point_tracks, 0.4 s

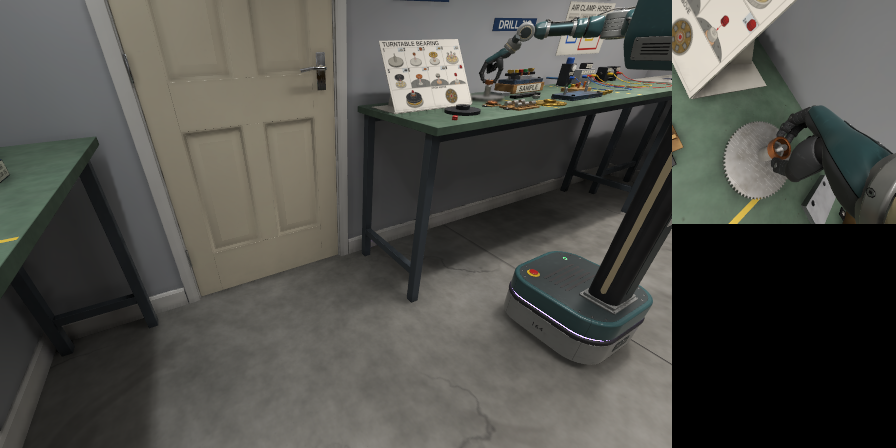R 744 -696 1508, 3 87 50, -83 -25 49, 30, tips 15 24 124, 24 69 125, 6 68 125, -10 43 56, -22 42 51. Base. Camera 1100, -2 -87 -50
0: (494.3, 50.8, 1.448)
1: (494.3, 79.3, 1.495)
2: (483.2, 79.0, 1.520)
3: (0.015, 0.024, 0.124)
4: (0.024, 0.069, 0.125)
5: (0.006, 0.068, 0.125)
6: (-0.010, 0.043, 0.056)
7: (-0.022, 0.042, 0.051)
base: (0.000, 0.000, 0.000)

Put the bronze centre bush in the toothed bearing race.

0: (494.0, 51.8, 1.451)
1: (492.3, 80.1, 1.502)
2: (484.5, 79.9, 1.519)
3: (0.016, 0.043, 0.119)
4: (0.023, 0.059, 0.123)
5: (0.006, 0.060, 0.122)
